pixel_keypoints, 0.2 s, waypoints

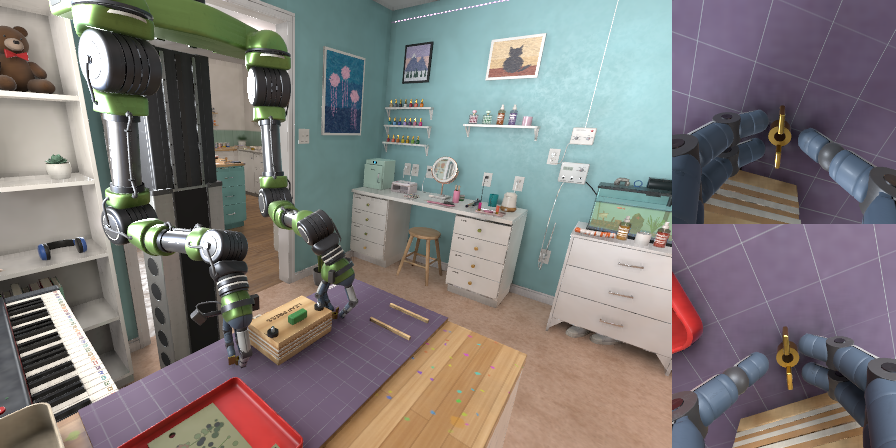R -207 281 687, -4 96 29, -54 -27 80, 22, tips 0 -20 145, 12 19 146, -12 20 146. L 0 234 866, -4 95 30, 89 17 -43, 22, tips 0 19 144, 12 -20 146, -12 -21 146. Base. Camera 1370, 4 -95 -30

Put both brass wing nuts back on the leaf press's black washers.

R400623503407707499401687507t500498501i500502501m500501501 L501570502507634500491626504t500503501i500500500m500499501 B500500500
